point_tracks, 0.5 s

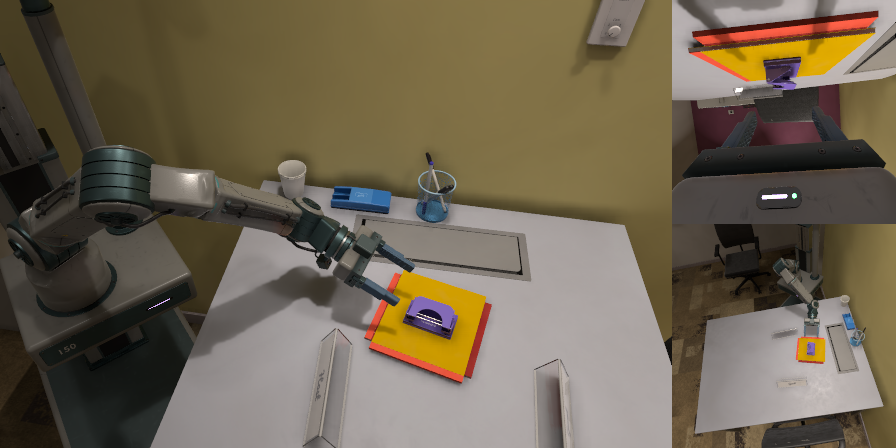R 123 111 975, 85 53 -1, 41 -64 65, 80. Camera 861, 0 -71 -70
0: (346.2, 247.6, 0.976)
1: (390.3, 300.4, 0.942)
2: (407.5, 263.2, 1.007)

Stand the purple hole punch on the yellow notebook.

0: (335.9, 223.7, 0.944)
1: (381.0, 277.6, 0.910)
2: (399.5, 240.7, 0.975)
